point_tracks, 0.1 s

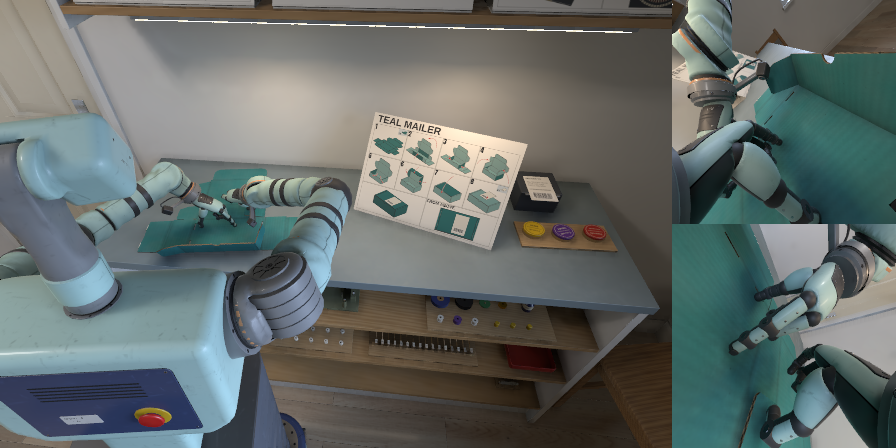R -301 -57 1199, -2 30 95, -92 -37 10, 30, tips 12 11 91, 13 70 91, 5 37 62. L -355 3 1148, 2 71 70, -100 5 -1, 61, tips 12 12 102, 13 -87 104, 5 -37 63. Base. Camera 820, -1 -71 -71
0: (230.6, 190.4, 1.084)
1: (246.8, 207.9, 1.196)
2: (232.6, 202.1, 1.201)
3: (0.012, 0.011, 0.091)
4: (0.013, 0.070, 0.091)
5: (0.005, 0.037, 0.062)
10: (207.4, 193.6, 1.063)
11: (204.2, 224.5, 1.147)
12: (231.1, 223.3, 1.148)
13: (0.012, 0.012, 0.102)
14: (0.013, -0.087, 0.104)
15: (0.005, -0.037, 0.063)
base: (0.000, 0.000, 0.000)

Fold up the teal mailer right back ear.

0: (238.4, 178.6, 1.072)
1: (253.3, 201.0, 1.179)
2: (239.6, 194.2, 1.187)
3: (0.013, 0.010, 0.090)
5: (0.005, 0.036, 0.062)
10: (207.9, 196.4, 1.071)
11: (206.8, 226.9, 1.155)
12: (228.8, 226.0, 1.156)
13: (0.012, 0.006, 0.103)
14: (0.015, -0.074, 0.107)
15: (0.005, -0.036, 0.062)
